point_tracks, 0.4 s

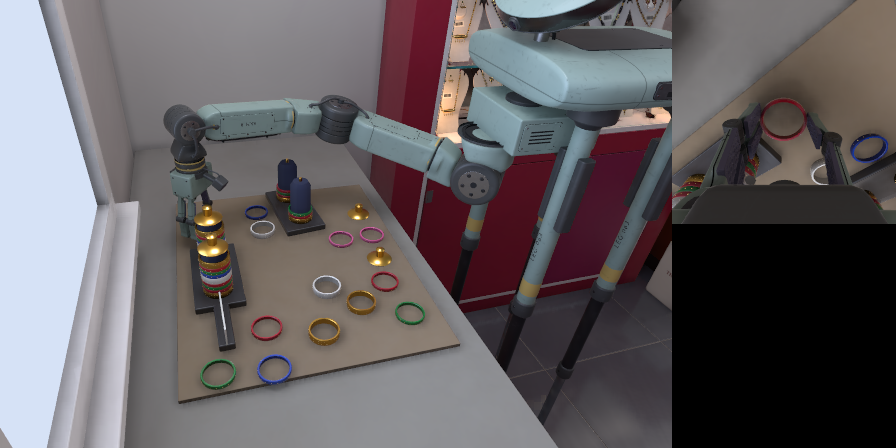R -321 -1 1114, -4 83 56, 36 -51 78, 58. Base. Camera 691, 4 -82 -56
0: (191.5, 177.6, 1.046)
1: (188.1, 231.4, 1.083)
2: (207.4, 214.3, 1.144)
base: (0.000, 0.000, 0.000)

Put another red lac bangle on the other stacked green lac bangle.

0: (220.1, 151.0, 1.033)
1: (217.0, 205.4, 1.074)
2: (232.6, 191.2, 1.128)
